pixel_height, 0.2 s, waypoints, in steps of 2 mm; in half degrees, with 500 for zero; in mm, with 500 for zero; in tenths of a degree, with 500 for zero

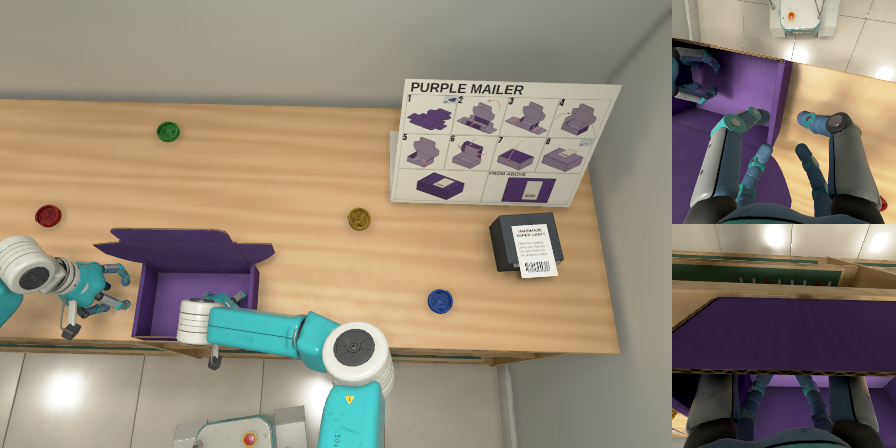R -225 1004 162, 0 97 24, -72 -16 68, 45, tips 0 -31 124, 30 0 124, 0 28 123, -28 0 123. L -423 899 178, 22 98 -2, -57 11 -81, 43, tips 0 28 123, 29 0 125, 0 -28 123, -28 0 123. Base. Camera 1845, 1 94 34, 100 -1 0

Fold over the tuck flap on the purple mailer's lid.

R229312415500500500501t500500501i503500501m500500500r500500500 L101285489487469467504t500501500i501500498m500498500r499500500 B500500500
